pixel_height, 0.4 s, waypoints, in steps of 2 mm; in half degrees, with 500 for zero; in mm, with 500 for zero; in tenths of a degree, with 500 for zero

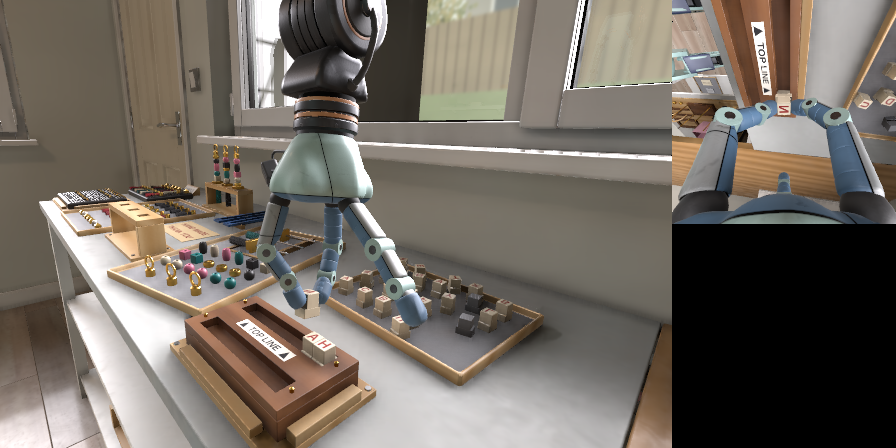R -17 151 314, -5 99 -15, 98 8 20, 81, tips 0 -16 147, 14 8 147, -97 56 127. Base. Camera 1003, 1 25 97, 100 -2 0

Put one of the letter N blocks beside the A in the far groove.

R306299423498497502497t500503499i498497499m500500499 B500500500
